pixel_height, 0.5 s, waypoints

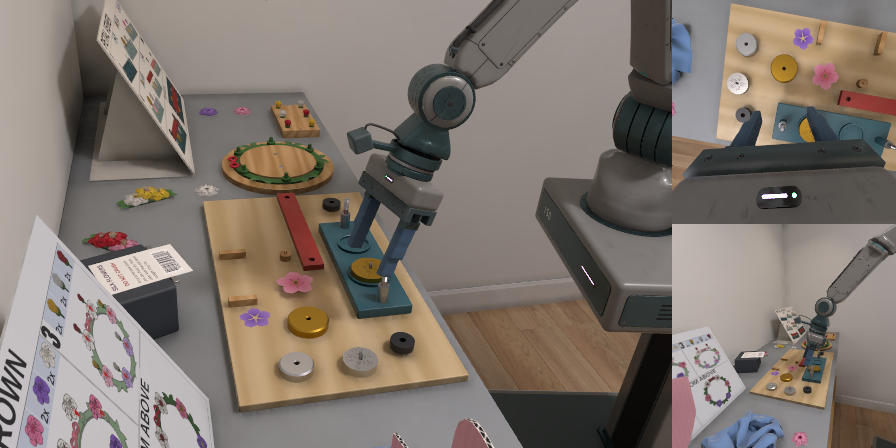R 80 477 750, -30 94 -16, -49 -1 87, 65. Camera 586, 3 50 86, 100 -7 0

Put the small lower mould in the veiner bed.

R363316083501472499500
